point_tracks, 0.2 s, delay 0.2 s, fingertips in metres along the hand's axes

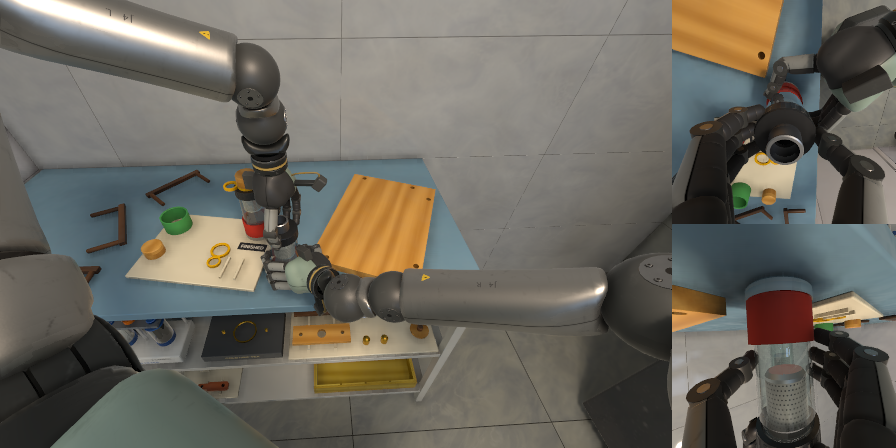R -113 74 666, -56 -19 80, -79 42 -45, 55, tips 0 -37 145, 23 39 146, 0 35 146, -23 33 146. L -112 9 610, 0 73 69, -12 68 -72, 62, tips 0 41 145, 23 -30 146, 0 -38 146, -23 -32 146. Base. Camera 1384, 0 -73 -68
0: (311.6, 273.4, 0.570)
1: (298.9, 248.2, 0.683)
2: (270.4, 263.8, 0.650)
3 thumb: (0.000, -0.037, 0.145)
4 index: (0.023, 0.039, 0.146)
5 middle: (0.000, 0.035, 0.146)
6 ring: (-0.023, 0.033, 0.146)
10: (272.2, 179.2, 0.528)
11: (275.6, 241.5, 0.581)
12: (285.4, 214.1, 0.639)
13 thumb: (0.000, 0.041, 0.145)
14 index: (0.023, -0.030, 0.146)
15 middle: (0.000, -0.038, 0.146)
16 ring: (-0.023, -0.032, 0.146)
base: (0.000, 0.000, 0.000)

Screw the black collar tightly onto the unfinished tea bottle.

0: (311.7, 273.6, 0.570)
1: (296.3, 249.7, 0.680)
2: (273.5, 262.2, 0.653)
3 thumb: (0.000, -0.004, 0.134)
4 index: (0.023, 0.025, 0.144)
5 middle: (0.000, 0.014, 0.141)
6 ring: (-0.023, 0.014, 0.141)
10: (271.9, 179.8, 0.528)
11: (267.9, 236.4, 0.593)
12: (293.1, 219.7, 0.628)
13 thumb: (0.000, 0.008, 0.136)
14 index: (0.023, -0.011, 0.142)
15 middle: (0.000, -0.018, 0.143)
16 ring: (-0.023, -0.013, 0.142)
